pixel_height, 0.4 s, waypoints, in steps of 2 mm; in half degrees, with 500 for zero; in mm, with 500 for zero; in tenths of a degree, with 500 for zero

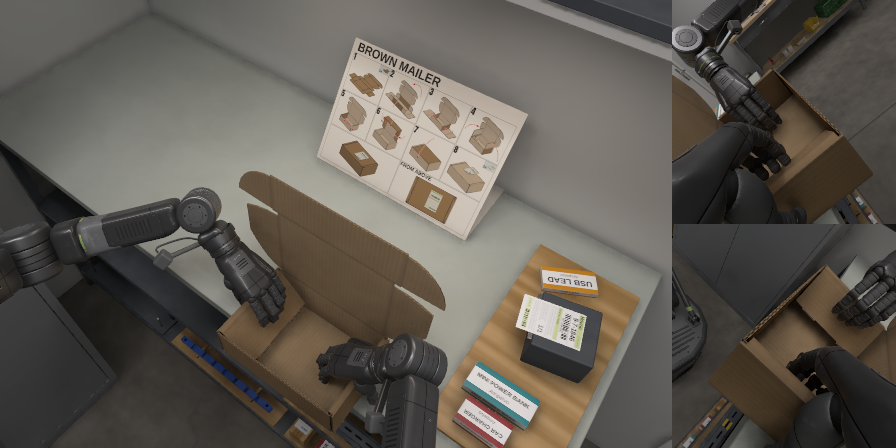R 32 964 372, 3 100 1, -88 3 47, 79, tips 15 1 126, 21 94 126, 4 96 125, -13 91 122, -26 90 109. L -147 921 504, 10 99 -9, -72 14 68, 46, tips 15 -17 124, 21 -78 125, 4 -78 126, -13 -76 122, -28 -79 109. Base. Camera 1832, 1 79 61, 100 -1 0

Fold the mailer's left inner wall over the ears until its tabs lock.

R349390428497500496495t500503500i500496500m500498501r500499500l499502499 L254310453502500500496t500497500i499502501m500502499r500504500l500502500 B500500500
